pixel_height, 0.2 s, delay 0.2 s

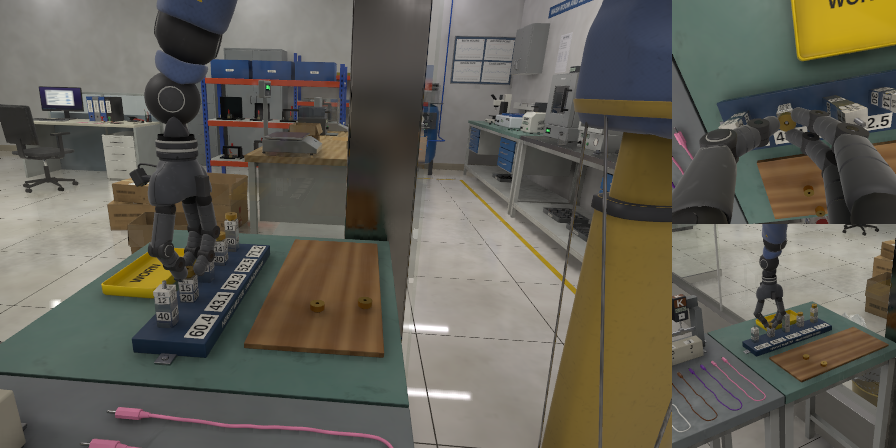R -240 281 632, -1 100 -1, 32 1 95, 10, tips 0 -17 176, 15 18 178, -15 13 178. Base. Camera 373, 1 31 95, 100 -3 0

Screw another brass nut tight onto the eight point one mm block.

R184263092500593500490t500525488i500482493m500482492 B500500500
